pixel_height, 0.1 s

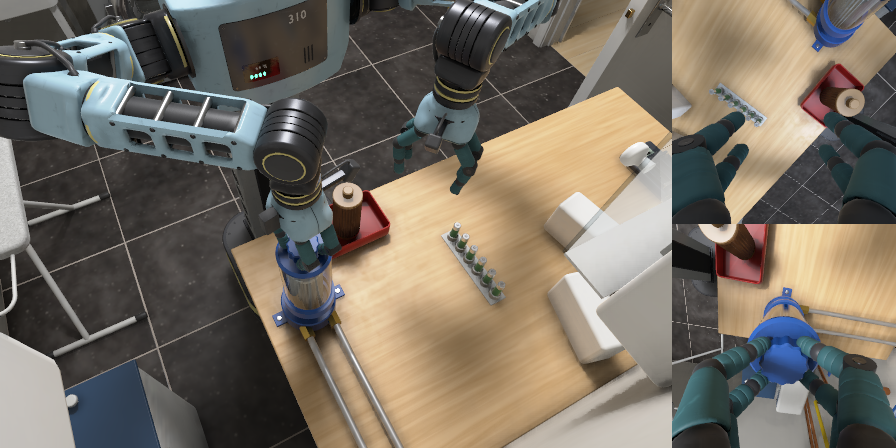R -43 589 320, 0 100 0, 61 0 -79, 23, tips 18 -20 130, 19 20 130, -19 22 130, -19 -20 130. L 151 576 448, -6 99 -14, -91 0 42, 74, tips 19 45 131, 19 -45 131, -19 -45 131, -19 45 131. Base. Camera 830, 0 86 52, 100 -1 0

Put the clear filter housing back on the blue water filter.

R303248229500500500485t498522491i503463478m503462479r503539476 L430168254500500500501t500500500i500500500m500500500r500500500 B500500500
